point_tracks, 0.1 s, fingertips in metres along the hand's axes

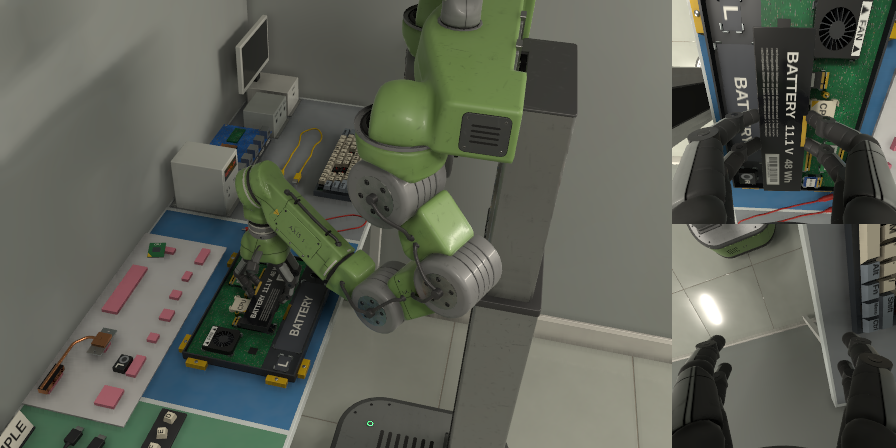R 227 -252 1997, -2 79 61, -87 -31 38, 126, tips 18 -74 147, 18 74 147, -18 74 147, -18 -74 147. L -134 130 1515, 0 79 61, -97 -15 20, 48, tips 18 31 146, 18 -33 146, -18 -33 146, -18 31 146. Base. Camera 1109, 2 -79 -62
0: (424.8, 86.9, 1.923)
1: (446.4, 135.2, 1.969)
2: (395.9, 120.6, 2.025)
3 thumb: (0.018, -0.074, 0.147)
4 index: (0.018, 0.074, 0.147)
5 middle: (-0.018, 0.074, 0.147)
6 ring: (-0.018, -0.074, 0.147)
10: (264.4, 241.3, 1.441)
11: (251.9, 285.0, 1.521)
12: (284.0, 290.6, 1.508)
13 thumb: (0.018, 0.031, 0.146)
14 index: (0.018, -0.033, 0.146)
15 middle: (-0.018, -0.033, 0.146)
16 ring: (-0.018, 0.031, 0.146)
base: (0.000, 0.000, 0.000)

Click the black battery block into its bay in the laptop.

0: (425.0, 87.0, 1.923)
1: (446.4, 135.3, 1.969)
2: (396.0, 120.5, 2.025)
10: (284.3, 246.0, 1.440)
11: (276.9, 291.2, 1.518)
12: (302.2, 294.7, 1.506)
13 thumb: (0.018, 0.008, 0.138)
14 index: (0.018, 0.000, 0.135)
15 middle: (-0.018, 0.001, 0.134)
16 ring: (-0.018, -0.001, 0.135)
